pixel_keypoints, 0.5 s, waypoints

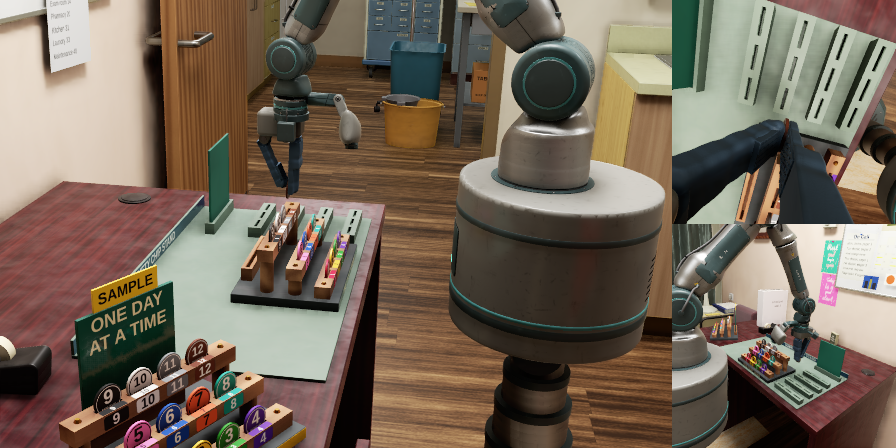R -90 -72 1632, -4 94 35, 99 9 -13, 2. Base. Camera 616, 3 -94 -35

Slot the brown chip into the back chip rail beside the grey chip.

R453349437447446438456446438 B500500500
